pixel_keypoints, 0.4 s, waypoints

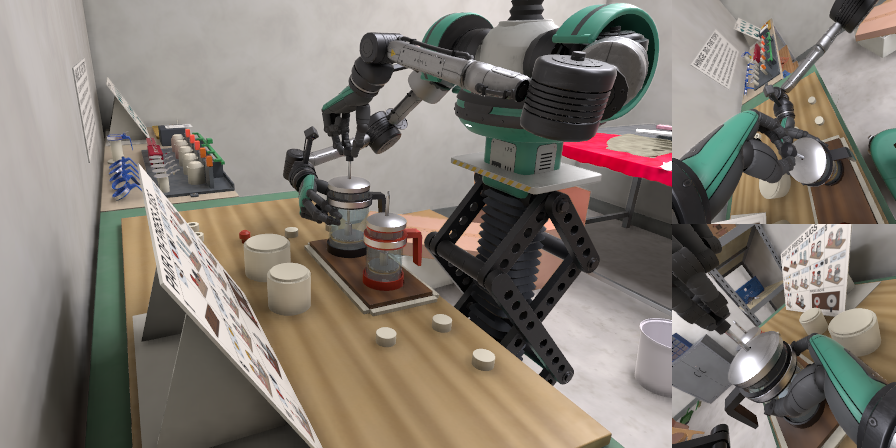R 19 -28 1033, 83 48 -27, -45 32 -83, 79, tips 14 -1 125, 23 96 127, 7 91 126, -10 43 56, -22 41 51. L 28 -152 984, -1 93 36, 59 30 -75, 17, tips 15 -32 124, 24 -65 125, 6 -63 124, -10 -40 61, -21 -39 55. Base. Camera 466, 1 -93 -36

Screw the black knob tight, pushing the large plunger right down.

R462440499516471495499488506t502550492i501489501m499482498r500499500l501498502 L514296499511388504514386496t500490497i500506498m500505498r500499496l500499497 B500500500
